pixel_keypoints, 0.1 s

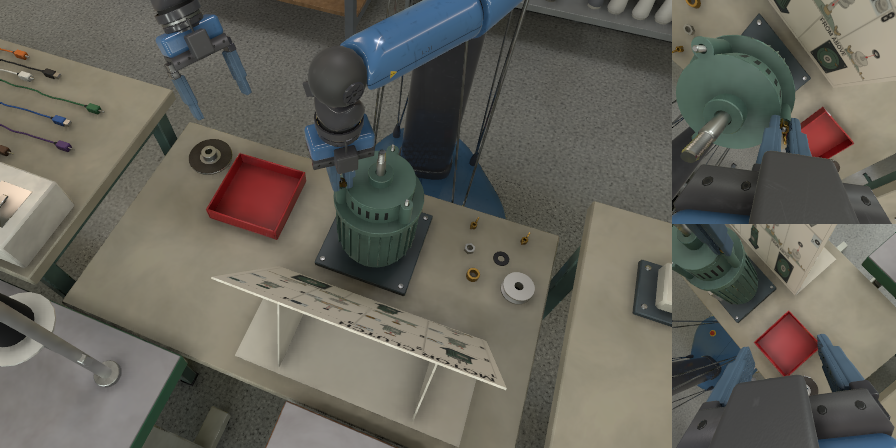R -192 -208 835, 32 78 54, -80 53 -28, 80. L 8 -74 829, 3 50 86, -96 24 -11, 12. Base. Camera 914, -3 -50 -86

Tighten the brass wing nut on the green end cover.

R350206500 L501360499498432501509430497 B500500500
